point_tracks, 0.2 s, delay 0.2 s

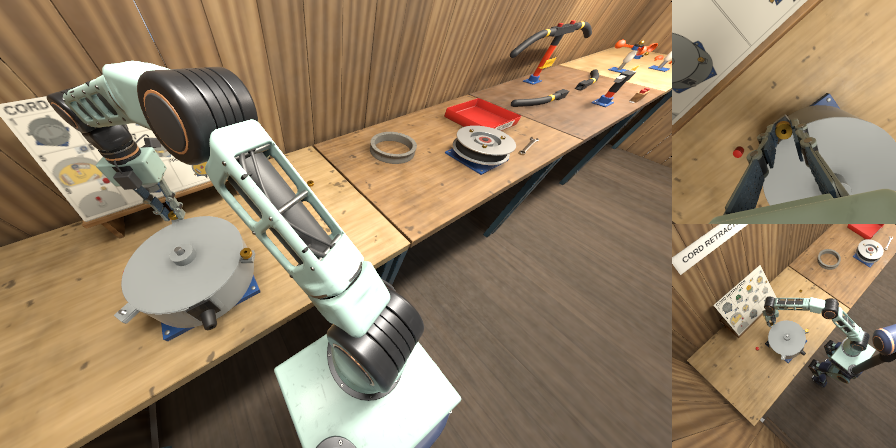R -459 -32 625, 0 64 77, 99 -12 10, 25. Base. Camera 1461, 0 -64 -77
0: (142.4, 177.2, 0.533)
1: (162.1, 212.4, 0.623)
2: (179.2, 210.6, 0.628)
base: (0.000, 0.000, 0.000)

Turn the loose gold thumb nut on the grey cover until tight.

0: (142.1, 176.9, 0.533)
1: (168.1, 207.5, 0.634)
2: (172.9, 215.1, 0.616)
